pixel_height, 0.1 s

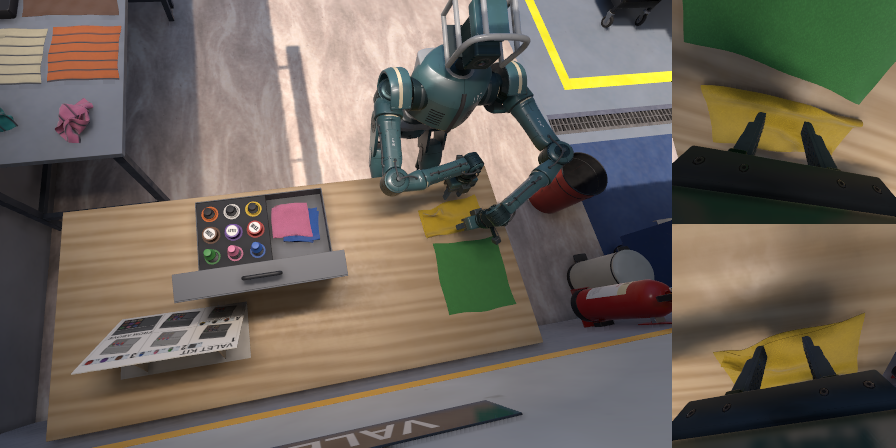R 601 1229 552, 5 98 -17, 96 0 26, 50. L 637 1220 420, -5 99 15, -96 -1 -27, 50. Base. Camera 1287, 9 94 32, 99 -10 0

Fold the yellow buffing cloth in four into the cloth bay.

R451197048500497501500 L462224053501500499500 B500500500
